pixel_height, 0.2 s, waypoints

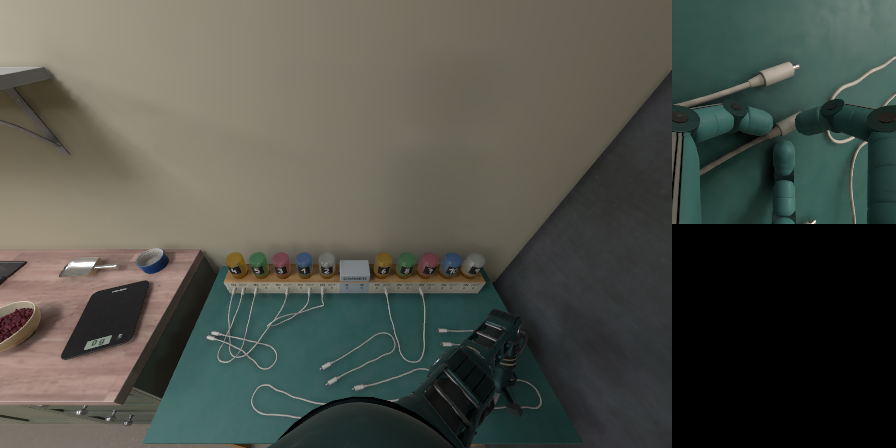R 352 793 158, -54 81 -21, -69 -29 66, 21, tips 0 -19 136, 17 10 136, -16 9 136. Base. Head 17 43. Camera 801, 0 68 73, 100 0 0

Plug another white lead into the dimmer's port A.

R457390003500500500494t500504500i497499500m503499500 E499500
